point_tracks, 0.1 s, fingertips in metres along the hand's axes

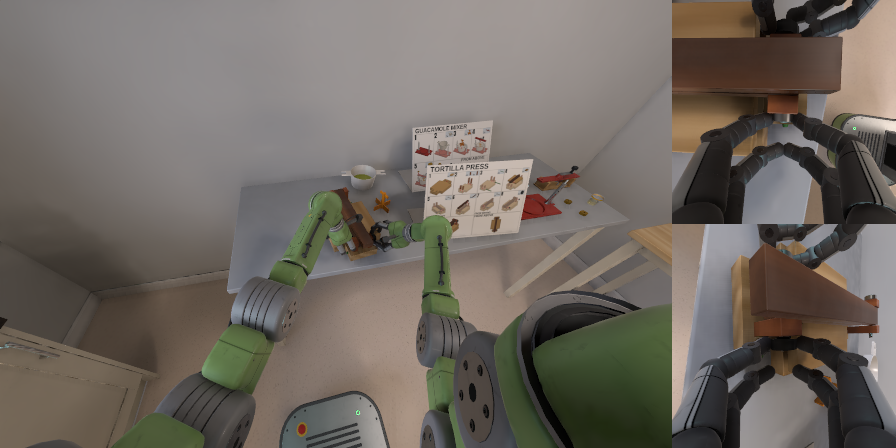R 160 47 855, -51 11 85, -24 -97 -2, 24, tips 18 -20 147, 18 21 147, -18 17 147, -18 -19 146. L 38 80 825, 27 52 81, 34 74 -59, 19, tips 18 16 146, 18 -19 146, -18 -6 143, -18 6 143. Base. Camera 730, 0 -68 -74
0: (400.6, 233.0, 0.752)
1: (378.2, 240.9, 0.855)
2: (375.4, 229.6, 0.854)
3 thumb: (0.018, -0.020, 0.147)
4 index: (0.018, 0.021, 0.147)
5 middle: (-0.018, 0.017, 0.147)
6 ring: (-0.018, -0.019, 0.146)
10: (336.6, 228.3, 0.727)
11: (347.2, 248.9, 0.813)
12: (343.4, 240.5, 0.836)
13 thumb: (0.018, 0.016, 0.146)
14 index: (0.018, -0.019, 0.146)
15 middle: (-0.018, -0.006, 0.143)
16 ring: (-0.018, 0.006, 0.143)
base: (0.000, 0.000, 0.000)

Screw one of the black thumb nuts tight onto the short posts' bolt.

0: (396.6, 221.5, 0.759)
1: (378.0, 238.5, 0.851)
2: (375.5, 232.2, 0.859)
3 thumb: (0.018, 0.001, 0.138)
4 index: (0.018, -0.007, 0.134)
5 middle: (-0.018, -0.010, 0.134)
6 ring: (-0.018, 0.007, 0.134)
10: (336.5, 228.3, 0.728)
11: (346.4, 247.2, 0.818)
12: (344.0, 242.0, 0.832)
13 thumb: (0.018, 0.005, 0.143)
14 index: (0.022, -0.002, 0.139)
15 middle: (-0.018, -0.002, 0.141)
16 ring: (-0.018, 0.002, 0.141)
